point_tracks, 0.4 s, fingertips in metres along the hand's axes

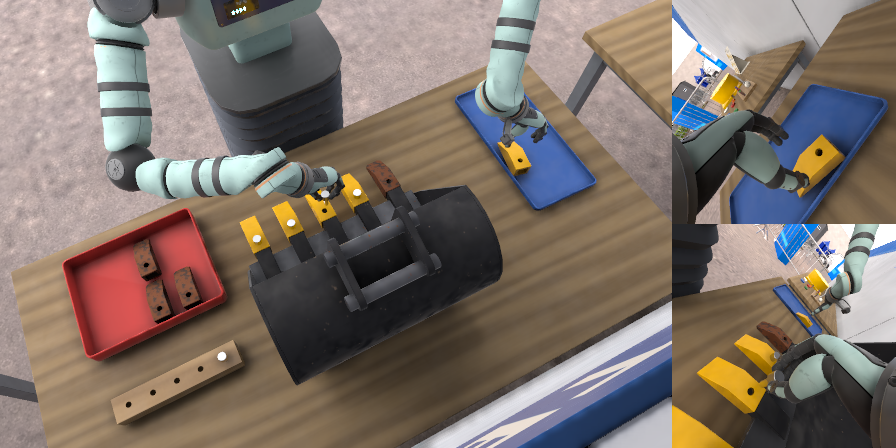R -23 -61 1042, 5 44 90, 89 -42 16, 10, tips 13 27 104, 21 50 106, 5 49 105. L 427 -191 1147, 4 44 90, -97 23 -6, 52, tips 12 -7 105, 17 -71 106, 3 -71 105. Base. Camera 1051, -4 -44 -90
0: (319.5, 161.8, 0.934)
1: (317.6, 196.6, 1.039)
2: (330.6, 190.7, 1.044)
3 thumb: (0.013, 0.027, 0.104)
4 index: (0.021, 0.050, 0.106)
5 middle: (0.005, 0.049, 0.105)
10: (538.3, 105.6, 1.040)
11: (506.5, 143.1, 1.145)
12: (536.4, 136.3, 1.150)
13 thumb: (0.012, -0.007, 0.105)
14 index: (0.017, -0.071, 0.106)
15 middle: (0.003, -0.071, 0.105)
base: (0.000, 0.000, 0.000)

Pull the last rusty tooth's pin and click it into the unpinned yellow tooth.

0: (318.9, 167.6, 0.948)
1: (319.0, 200.3, 1.054)
2: (327.5, 196.4, 1.057)
3 thumb: (0.015, 0.040, 0.101)
4 index: (0.019, 0.043, 0.103)
5 middle: (0.004, 0.044, 0.102)
10: (538.3, 105.6, 1.040)
11: (506.5, 143.1, 1.145)
12: (536.5, 136.3, 1.150)
13 thumb: (0.012, -0.006, 0.105)
14 index: (0.017, -0.072, 0.106)
15 middle: (0.004, -0.072, 0.105)
